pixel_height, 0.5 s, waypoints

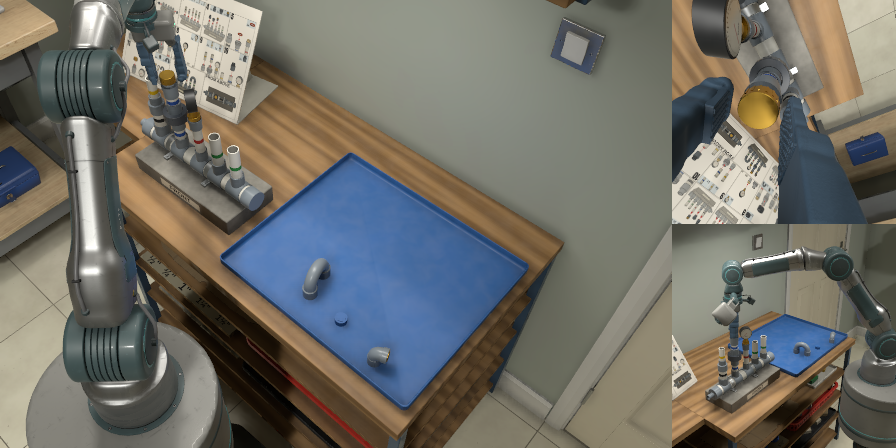R -376 906 1141, 1 100 1, -100 1 -9, 44. Base. Camera 1209, 1 78 63, 100 -1 0

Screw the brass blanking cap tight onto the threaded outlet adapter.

R161080303499370500500 B500501500
